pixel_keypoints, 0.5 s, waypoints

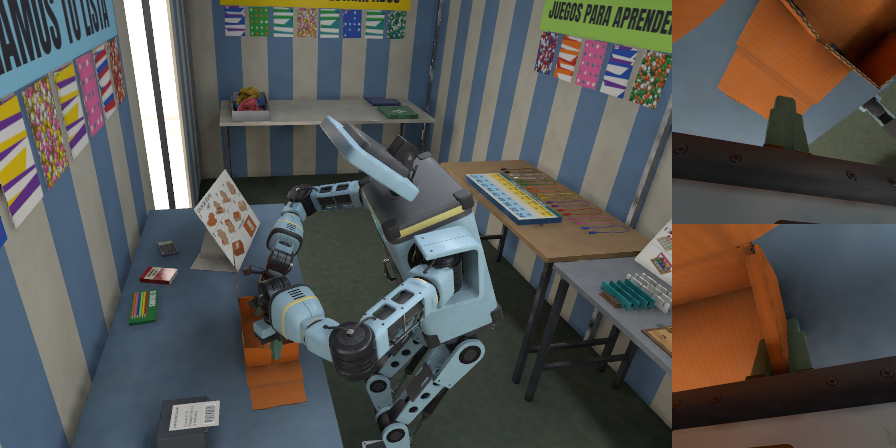R -271 296 1632, -41 84 35, -23 -47 85, 9. L -166 361 1323, -3 90 44, 78 -25 58, 0. Base. Camera 1041, 4 -89 -46

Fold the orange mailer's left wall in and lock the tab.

R433589503420633506420627501 L444671457447722459443728456
